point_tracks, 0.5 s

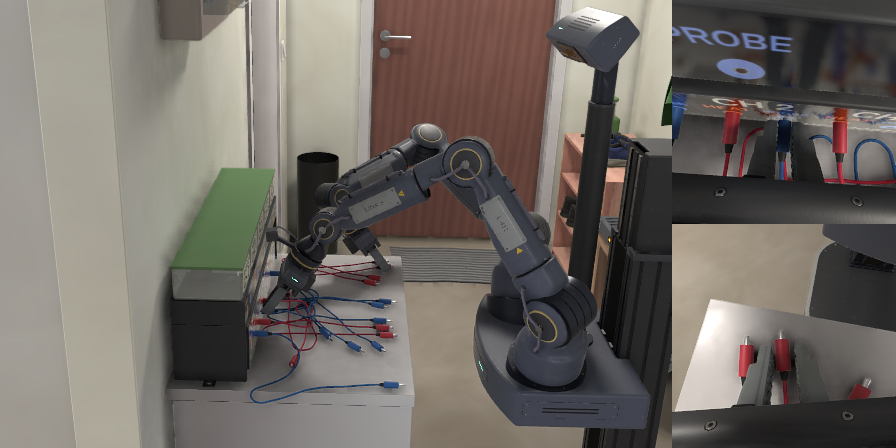R 115 98 2115, 55 72 43, 25 35 -90, 19. L -142 174 1814, -57 77 30, 2 -35 94, 11. Base. Camera 858, 1 -93 -36
0: (355.6, 228.0, 2.064)
1: (379.6, 259.9, 2.132)
2: (384.2, 266.0, 2.097)
10: (299.3, 262.7, 1.777)
11: (268.5, 302.2, 1.828)
12: (267.1, 308.7, 1.799)
base: (0.000, 0.000, 0.000)

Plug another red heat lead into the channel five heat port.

0: (355.3, 228.2, 2.064)
1: (380.3, 261.5, 2.124)
2: (382.7, 264.7, 2.106)
10: (294.2, 262.5, 1.777)
11: (262.3, 302.6, 1.822)
12: (261.4, 306.8, 1.804)
